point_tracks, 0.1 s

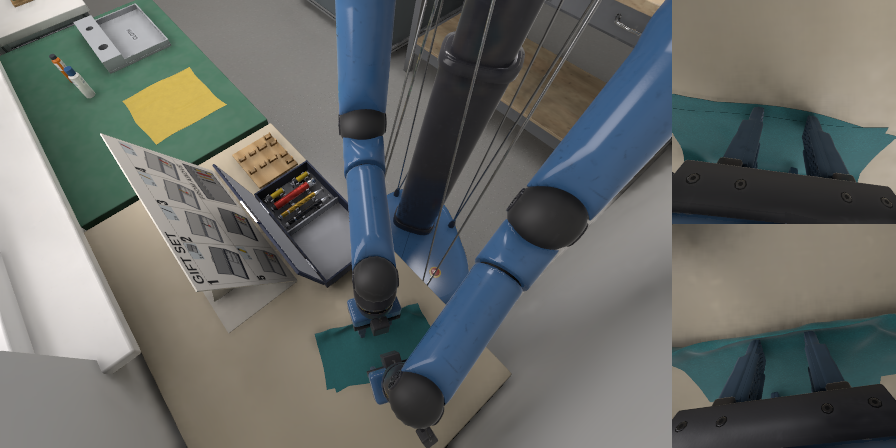R 81 226 709, 7 60 79, 96 -25 10, 44. L 107 305 668, -3 27 96, -96 25 -10, 44. Base. Camera 754, -3 -45 -89
0: (373.0, 303.4, 0.614)
1: (358.1, 329.6, 0.706)
2: (385.6, 321.4, 0.712)
10: (398.8, 381.4, 0.553)
11: (371.7, 374.3, 0.665)
12: (400.8, 365.3, 0.671)
base: (0.000, 0.000, 0.000)

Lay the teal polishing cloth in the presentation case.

0: (372.5, 303.6, 0.619)
1: (357.8, 329.7, 0.711)
2: (385.2, 321.5, 0.717)
10: (398.5, 381.4, 0.557)
11: (371.5, 374.5, 0.669)
12: (400.5, 365.5, 0.675)
